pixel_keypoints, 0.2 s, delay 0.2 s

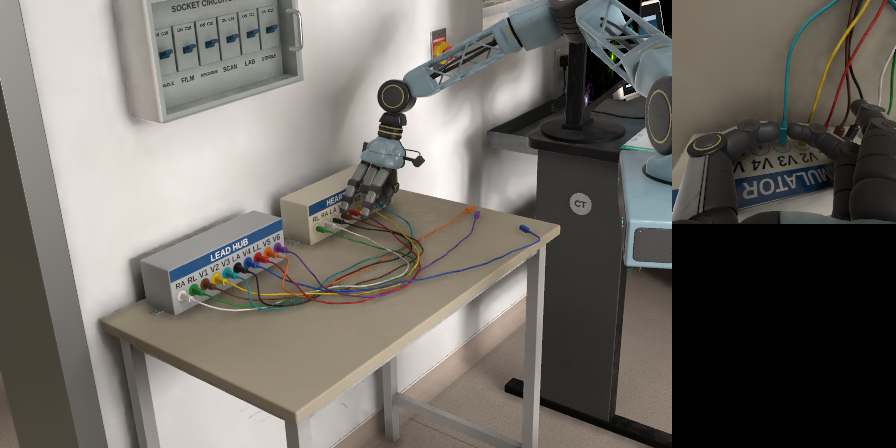R 98 -42 2081, -18 96 21, -55 8 -83, 7, tips 0 -17 157, 30 95 176, 0 13 160, -30 95 176. Base. Camera 799, -6 -92 -38

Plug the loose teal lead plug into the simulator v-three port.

R548405498543475499535476496t500495500i500502499m500504499r500503499 B500500500
